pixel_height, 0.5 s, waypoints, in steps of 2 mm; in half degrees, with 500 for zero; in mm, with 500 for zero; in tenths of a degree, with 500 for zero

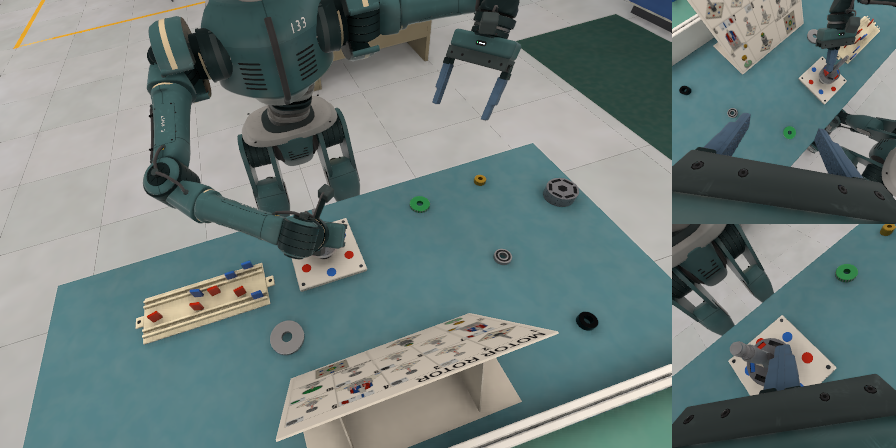R -87 656 490, 16 76 63, 97 0 -25, 0. L 194 433 599, -32 86 -40, -77 0 64, 90. Base. Camera 1591, -9 79 61, 99 11 0

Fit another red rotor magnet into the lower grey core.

R330236454500500500500 L461104579 B500500500
